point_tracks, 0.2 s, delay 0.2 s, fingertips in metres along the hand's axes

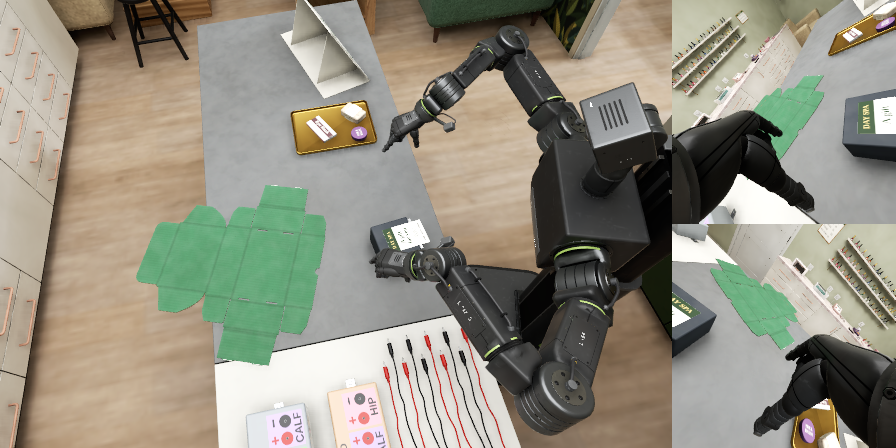R 182 -218 1233, -4 52 86, -98 15 -14, 58, tips 13 -10 104, 13 86 105, 5 36 63, -9 34 56, -18 32 51. L 127 110 1046, -4 46 89, 88 43 -19, 58, tips 13 10 103, 13 -86 105, 5 -37 62, -9 -34 56, -18 -33 50. Base. Camera 1156, -4 -50 -86
0: (406.9, 115.2, 1.130)
1: (412.4, 144.3, 1.238)
2: (385.9, 147.8, 1.227)
3 thumb: (0.013, -0.010, 0.104)
4 index: (0.013, 0.086, 0.105)
5 middle: (0.005, 0.036, 0.063)
6 ring: (-0.009, 0.034, 0.056)
7 little: (-0.018, 0.032, 0.051)
10: (396.1, 248.1, 0.939)
11: (402.9, 276.2, 1.038)
12: (373.4, 261.4, 1.053)
13 thumb: (0.013, 0.010, 0.103)
14 index: (0.013, -0.086, 0.105)
15 middle: (0.005, -0.037, 0.062)
16 ring: (-0.009, -0.034, 0.056)
17 little: (-0.018, -0.033, 0.050)
base: (0.000, 0.000, 0.000)

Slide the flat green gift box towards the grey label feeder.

0: (369.9, 136.8, 1.160)
1: (371.8, 164.6, 1.266)
2: (354.5, 165.2, 1.259)
3 thumb: (0.013, 0.010, 0.090)
4 index: (0.013, 0.068, 0.092)
5 middle: (0.006, 0.037, 0.063)
6 ring: (-0.009, 0.033, 0.056)
7 little: (-0.018, 0.032, 0.050)
10: (353.1, 272.8, 0.964)
11: (356.6, 294.3, 1.068)
12: (337.4, 285.7, 1.074)
13 thumb: (0.013, -0.010, 0.091)
14 index: (0.013, -0.067, 0.092)
15 middle: (0.005, -0.037, 0.063)
